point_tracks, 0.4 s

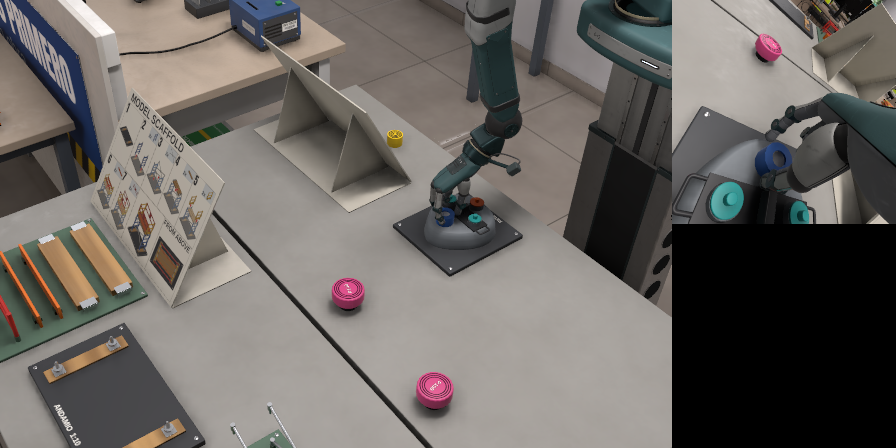R 245 -26 1834, 0 76 65, -96 19 -22, 20, tips 12 21 127, 35 67 125, 6 45 70. Base. Camera 1269, 0 -75 -66
0: (451.2, 167.5, 1.756)
1: (454.8, 209.4, 1.839)
2: (438.0, 212.9, 1.830)
3: (0.012, 0.021, 0.127)
4: (0.035, 0.067, 0.125)
5: (0.006, 0.045, 0.070)
base: (0.000, 0.000, 0.000)

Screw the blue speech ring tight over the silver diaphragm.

0: (450.7, 167.9, 1.757)
1: (449.8, 210.6, 1.838)
2: (441.4, 212.4, 1.833)
3: (0.012, 0.038, 0.123)
4: (0.025, 0.050, 0.120)
5: (0.006, 0.045, 0.069)
